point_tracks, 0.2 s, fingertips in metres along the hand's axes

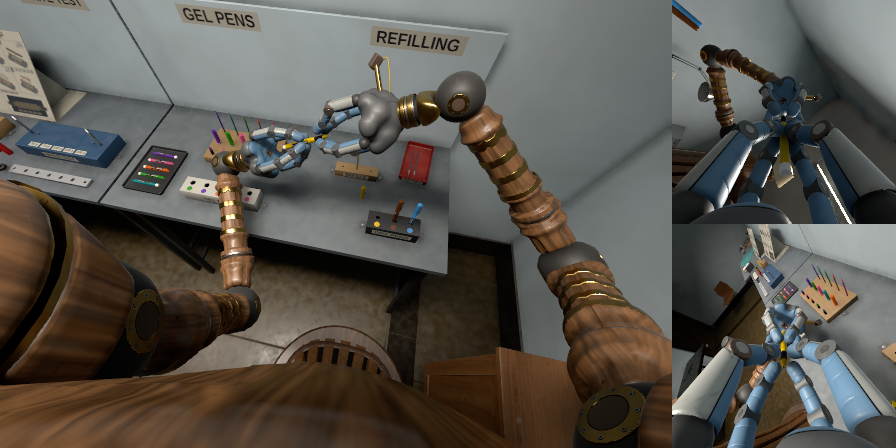R -25 -201 620, -85 7 52, 48 51 72, 20, tips 0 -20 179, 20 0 179, 0 20 179, -20 0 178. L -85 -196 656, 85 -8 -53, 22 -85 48, 7, tips 0 13 179, 14 1 179, 0 -13 178, -13 0 179. Camera 771, 0 -48 -88
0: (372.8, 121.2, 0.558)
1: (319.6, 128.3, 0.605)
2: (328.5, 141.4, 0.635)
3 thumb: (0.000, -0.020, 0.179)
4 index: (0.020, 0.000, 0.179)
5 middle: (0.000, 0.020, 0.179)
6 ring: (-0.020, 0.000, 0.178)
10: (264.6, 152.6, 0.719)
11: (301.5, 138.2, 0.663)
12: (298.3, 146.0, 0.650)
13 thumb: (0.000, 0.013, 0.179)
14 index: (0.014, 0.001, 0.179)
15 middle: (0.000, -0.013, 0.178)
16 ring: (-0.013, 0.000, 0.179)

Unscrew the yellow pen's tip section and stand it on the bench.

0: (369.0, 123.5, 0.563)
1: (317.3, 130.6, 0.613)
2: (324.7, 141.5, 0.637)
3 thumb: (0.000, -0.016, 0.179)
4 index: (0.017, 0.000, 0.179)
5 middle: (0.000, 0.016, 0.179)
6 ring: (-0.017, 0.000, 0.178)
10: (264.5, 152.6, 0.719)
11: (301.0, 139.2, 0.661)
12: (298.7, 145.0, 0.652)
13 thumb: (0.000, 0.006, 0.175)
14 index: (0.006, 0.002, 0.175)
15 middle: (0.000, -0.007, 0.175)
16 ring: (-0.003, 0.001, 0.174)
